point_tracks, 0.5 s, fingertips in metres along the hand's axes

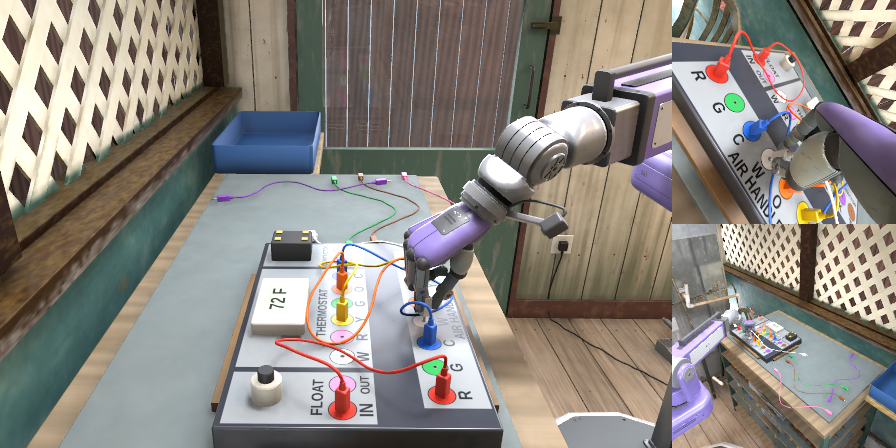R 125 103 724, -6 85 53, -94 12 -31, 0, tips 15 41 121, 16 63 122, 7 33 74, -8 29 67, -17 30 60. Base. Camera 467, 0 -92 -40
0: (444.3, 223.8, 0.661)
1: (435.9, 299.4, 0.727)
2: (422.5, 301.9, 0.721)
3 thumb: (0.015, 0.041, 0.121)
4 index: (0.016, 0.063, 0.122)
5 middle: (0.007, 0.033, 0.074)
6 ring: (-0.008, 0.029, 0.067)
7 little: (-0.017, 0.030, 0.060)
base: (0.000, 0.000, 0.000)

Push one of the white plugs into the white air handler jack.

0: (447.5, 233.8, 0.669)
1: (436.0, 308.6, 0.733)
2: (422.7, 310.7, 0.727)
3 thumb: (0.022, 0.080, 0.094)
4 index: (0.025, 0.020, 0.099)
5 middle: (0.007, 0.032, 0.071)
6 ring: (-0.008, 0.029, 0.064)
7 little: (-0.016, 0.030, 0.058)
